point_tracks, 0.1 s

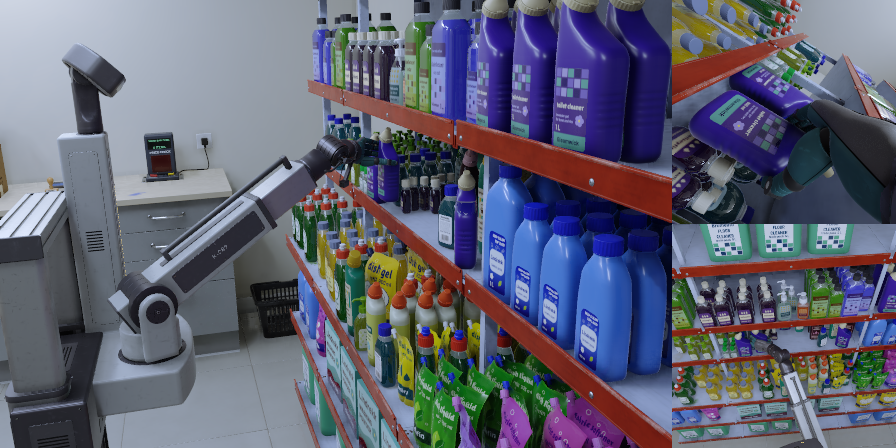R 149 -184 1957, 95 11 30, -27 -23 94, 83, tips 14 3 123, 22 101 120, 5 100 123, -12 104 120, -28 100 99. Base. Camera 832, -4 -96 -27
0: (347.1, 154.0, 1.921)
1: (392.1, 162.2, 1.909)
2: (380.2, 157.4, 2.005)
3: (0.014, 0.003, 0.123)
4: (0.022, 0.101, 0.120)
5: (0.005, 0.100, 0.123)
6: (-0.012, 0.104, 0.120)
7: (-0.028, 0.100, 0.099)
base: (0.000, 0.000, 0.000)

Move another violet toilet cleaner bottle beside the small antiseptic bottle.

0: (347.5, 159.2, 1.927)
1: (391.5, 167.1, 1.921)
2: (381.3, 162.7, 2.004)
3: (0.013, 0.037, 0.118)
4: (0.021, 0.085, 0.123)
5: (0.005, 0.089, 0.123)
6: (-0.012, 0.100, 0.121)
7: (-0.028, 0.099, 0.100)
